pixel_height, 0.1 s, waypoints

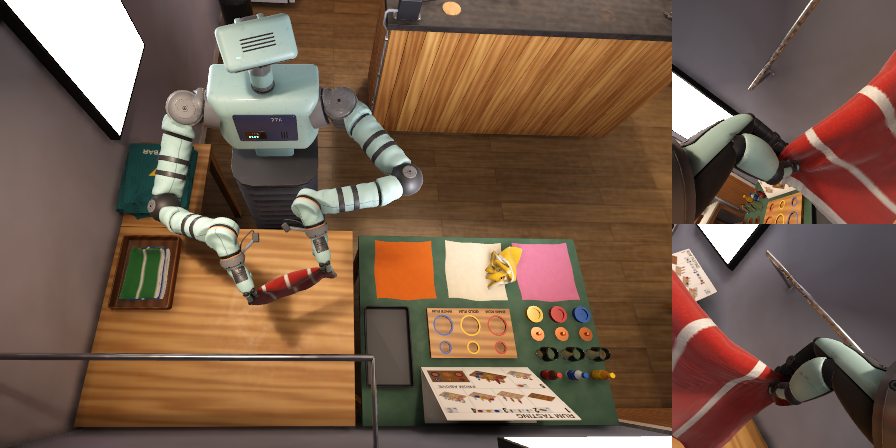R -184 1030 185, 14 93 -34, 36 -36 -86, 0, tips 14 30 105, 20 39 105, 5 39 105. L 13 1032 265, 15 93 -34, -35 37 86, 0, tips 13 -28 104, 17 -40 105, 5 -39 105. Base. Camera 1495, 4 93 37, 100 -4 0

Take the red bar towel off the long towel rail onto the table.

R255311442492485496500t501517494i496489495m499495497 L323277440494486497500t501485495i499510496m500505497 B500500500
